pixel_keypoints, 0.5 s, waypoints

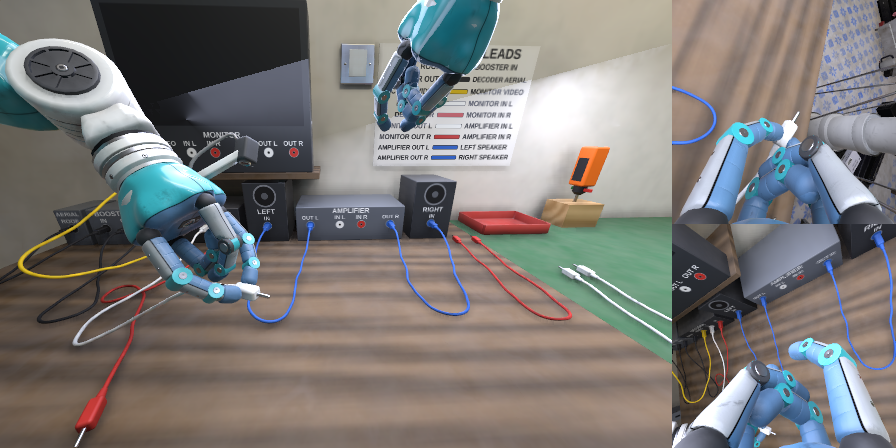R 79 -131 287, -26 50 82, 30 85 -43, 0, tips 0 18 96, 15 0 123, 0 -16 68, -15 0 123. L -94 59 218, 61 79 6, 72 -51 -47, 0, tips 0 -17 96, 10 0 121, 0 16 68, -10 0 122. Base. Head 0 20. Camera 1059, 0 -94 -35

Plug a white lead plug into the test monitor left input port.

R629158500557339500563354500t500506489i500500500m500499509r500500500 L205355445339480665325498624t500494489i483500489m500500509r518500489 B500500500
